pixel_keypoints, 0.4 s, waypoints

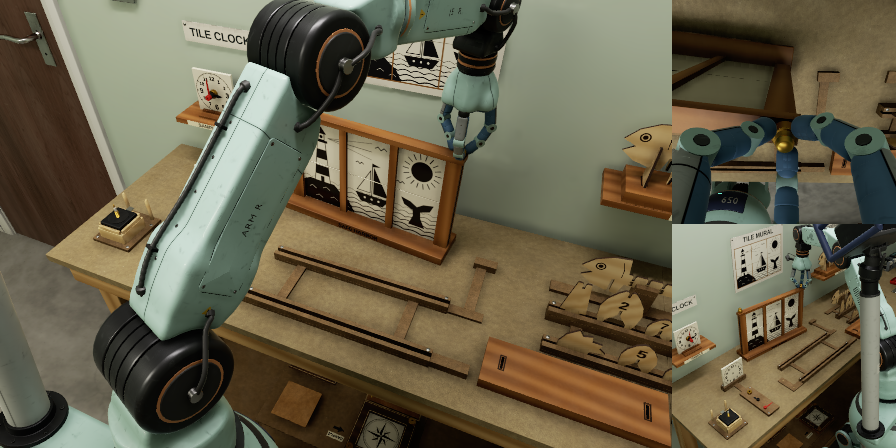R 224 -137 892, 1 74 67, 60 53 -60, 16, tips 0 -15 146, 15 7 146, -12 10 146. Base. Camera 754, -1 -75 -66

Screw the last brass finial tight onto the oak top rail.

R634292500612375505633394494t500491500i507505500m492502500 B500500500
